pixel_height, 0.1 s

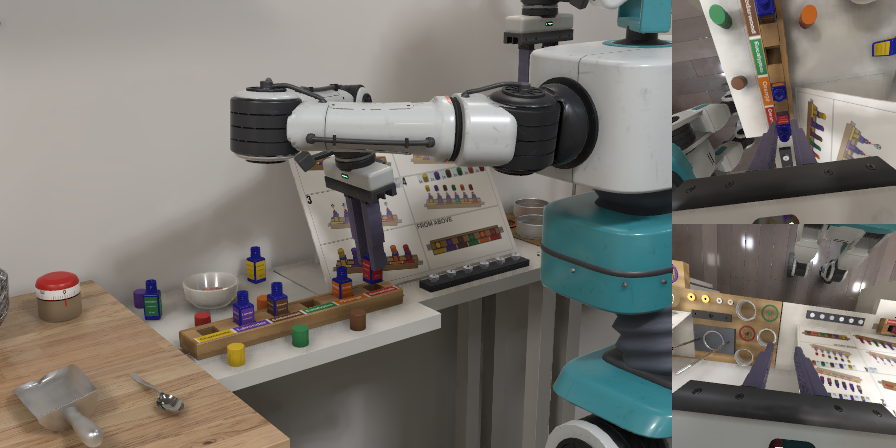R 363 292 1693, 0 100 0, -84 0 -55, 38. L 49 488 1418, 14 99 10, -56 0 83, 24. Base. Camera 554, -1 29 96, 100 2 0

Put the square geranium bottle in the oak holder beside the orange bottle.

R535106261 L370263056500500500476 B500500500
